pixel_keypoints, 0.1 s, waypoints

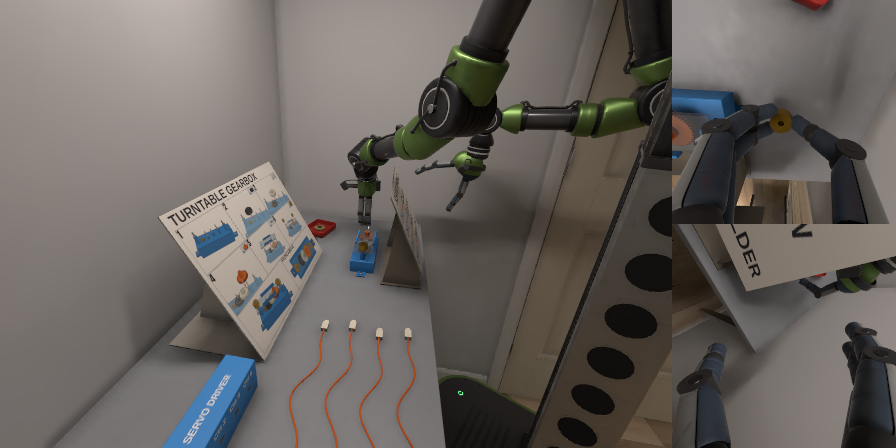R 308 -110 955, -64 52 56, -62 -78 1, 126, tips 0 -75 146, 12 74 147, -12 74 147. L 99 -14 1018, 1 92 38, 24 -37 90, 14, tips 0 15 144, 12 -16 146, -12 -17 146. Base. Camera 443, 1 -92 -39

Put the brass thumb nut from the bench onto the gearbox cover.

R632409498612473499583418500t500500500 L530430472530483468529487479t500489496i500509497m500510496 B500500500
